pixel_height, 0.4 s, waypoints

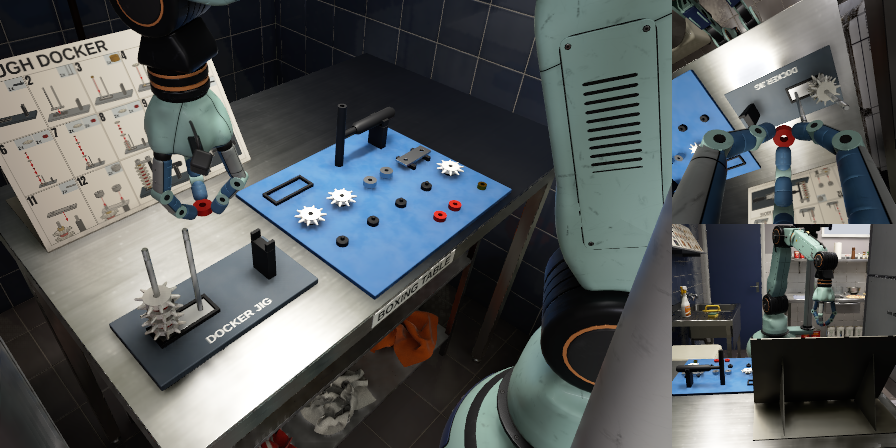R -150 389 495, 1 100 1, -99 1 15, 21, tips 0 -19 145, 16 9 145, -16 8 145. Base. Camera 598, 3 65 76, 100 -4 0

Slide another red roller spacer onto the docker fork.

R142218208499500501485t500501500i497499499m503499499 B500500500
